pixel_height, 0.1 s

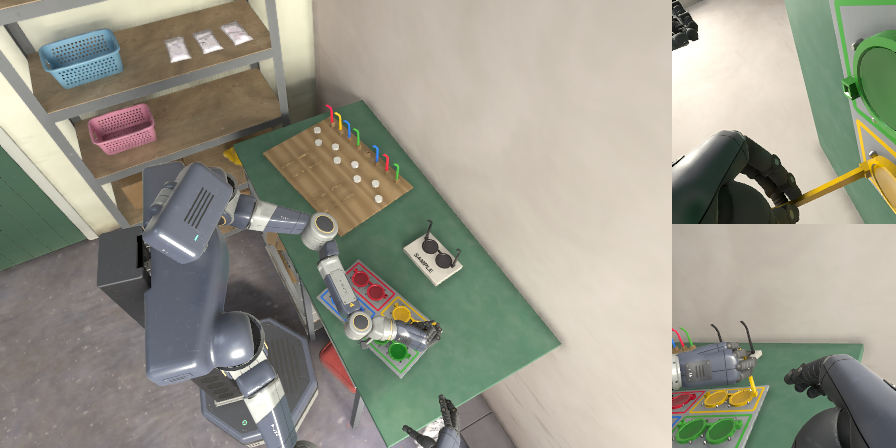R 225 1144 185, -30 59 75, 80 -27 53, 96, tips 15 -12 123, 21 106 124, 4 106 125, -13 107 122, -28 104 102. L 284 1176 427, 77 28 57, -60 1 80, 0, tips 14 -39 123, 23 -52 125, 7 -52 125, -10 -42 56, -22 -42 51. Base. Camera 1274, 0 83 55, 100 0 0

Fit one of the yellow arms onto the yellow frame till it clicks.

R425414130500500500500 L432325097500500502500t508457472i494522487m497523484r500500500l500500500 B500500500
